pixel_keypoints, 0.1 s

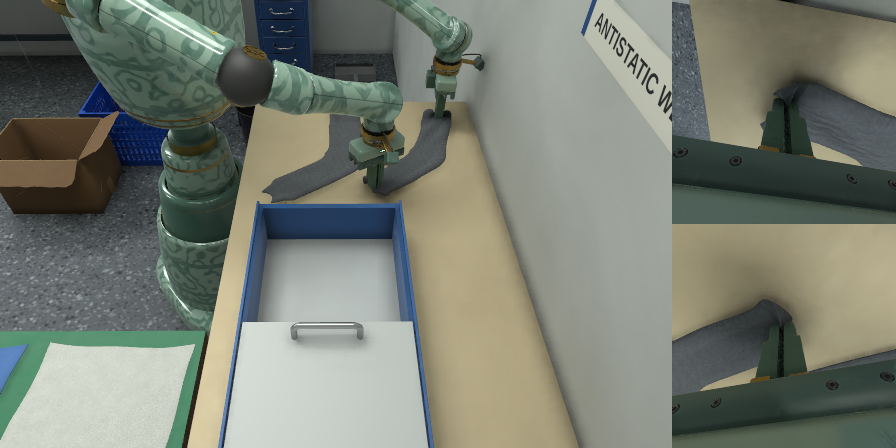R 87 -93 1138, 0 69 72, -88 35 -33, 3. L 271 -294 1333, 0 70 72, -8 71 -70, 3. Base. Camera 774, -1 -70 -72

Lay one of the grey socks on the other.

R537349476538415477531419478 L604251474597319478597313474 B500500500
